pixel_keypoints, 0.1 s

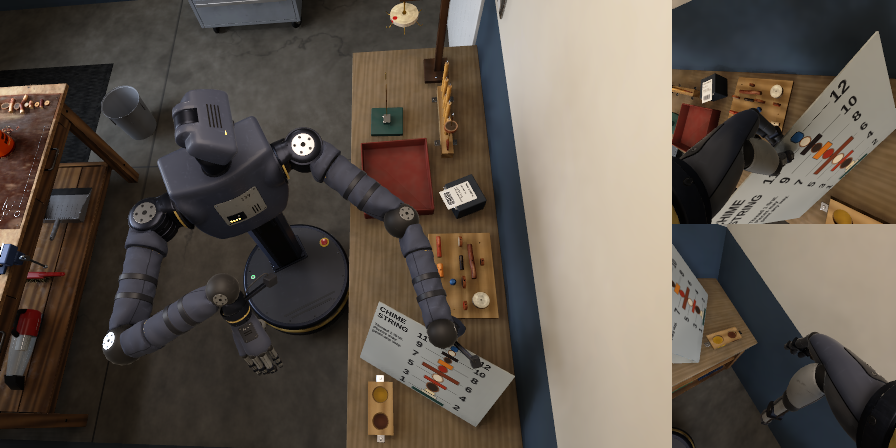R -167 297 1163, 11 38 92, 43 81 -39, 96, tips 15 -12 123, 21 106 124, 4 106 125, -13 107 122, -28 104 102. L 312 344 1344, -16 61 78, -70 49 -53, 0, tips 16 -39 124, 21 -53 126, 5 -51 124, -12 -47 121, -27 -49 109. Camera 2424, -12 -38 -92

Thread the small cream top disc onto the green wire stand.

R419664500 L622649500605680500609673500t500502500i500498500m500498500r500499500l500498500
